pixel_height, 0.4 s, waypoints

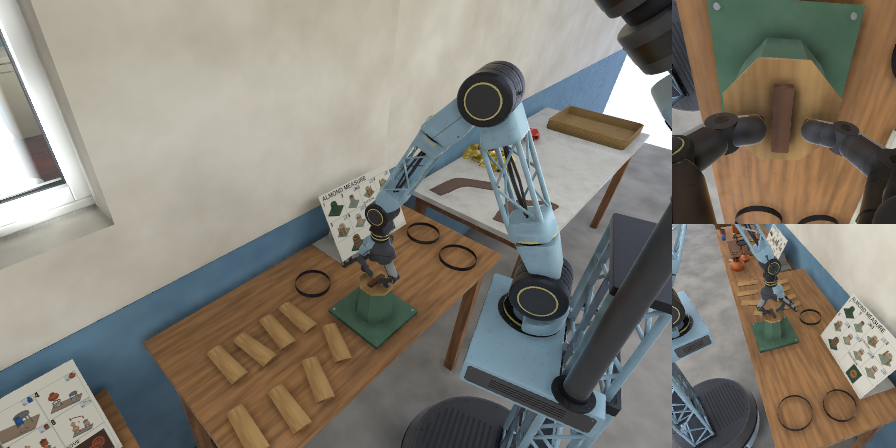R 150 962 1008, 0 100 0, -71 0 70, 29, tips 0 -27 157, 30 118 162, 0 25 159, -30 119 162. Base. Camera 1130, 1 59 81, 100 -2 0

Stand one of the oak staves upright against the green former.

R357277193500466499523t500488503i500505495m500511504r500506495 B500500500
